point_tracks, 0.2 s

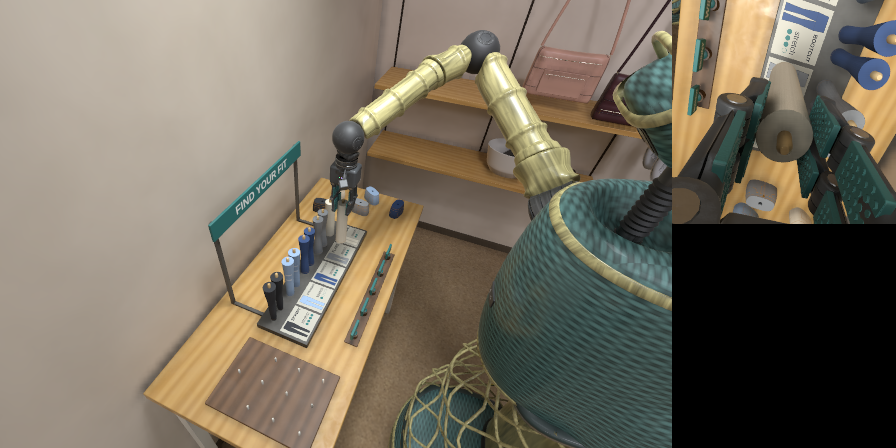R 23 -60 1073, -4 75 66, -92 -29 27, 32. Camera 963, 4 -74 -67
0: (344.6, 171.4, 0.993)
1: (350.0, 206.1, 1.066)
2: (334.5, 201.5, 1.080)

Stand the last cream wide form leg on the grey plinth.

0: (351.6, 161.6, 1.030)
1: (353.9, 194.9, 1.105)
2: (343.9, 192.0, 1.114)
